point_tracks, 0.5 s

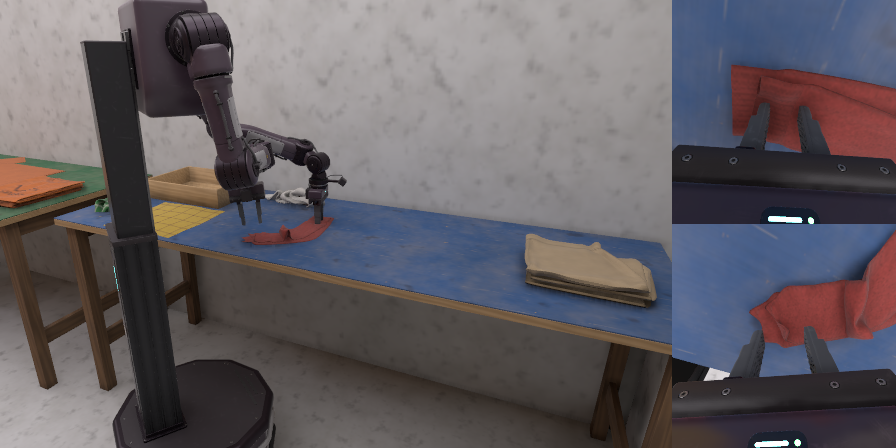R -275 -13 1492, 10 93 35, 99 -13 8, 42. L -62 -19 1667, 0 94 35, -21 34 -92, 30. Base. Camera 576, 0 -94 -35
0: (244.7, 183.9, 1.449)
1: (241.2, 220.4, 1.489)
2: (260.3, 217.9, 1.494)
10: (317.6, 186.2, 1.625)
11: (316.3, 220.2, 1.644)
12: (319.6, 215.7, 1.690)
base: (0.000, 0.000, 0.000)

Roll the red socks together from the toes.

0: (253.3, 183.6, 1.452)
1: (245.6, 219.5, 1.489)
2: (264.9, 218.8, 1.497)
10: (317.3, 186.9, 1.626)
11: (315.9, 220.9, 1.645)
12: (319.2, 216.3, 1.690)
